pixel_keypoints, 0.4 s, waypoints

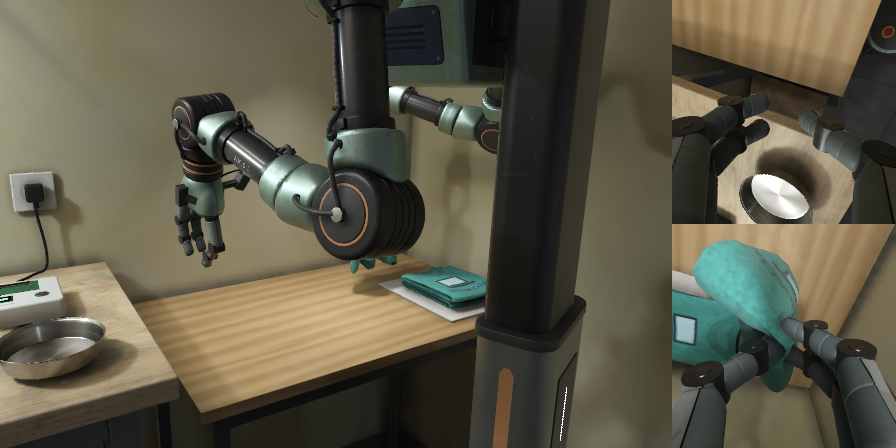R 86 -103 1386, -7 96 28, -80 -22 56, 0, tips 0 -9 145, 12 5 148, -12 4 147. L -224 46 882, -16 83 53, 63 50 -59, 22, tips 0 20 145, 12 -19 147, -12 -19 146. Base. Camera 520, 1 -97 -24

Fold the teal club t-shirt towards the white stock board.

R535370503535440503529438503t500528482i500475486m500479488 L367446500372551498358529502t500500500i500499500m500500500 B500500500
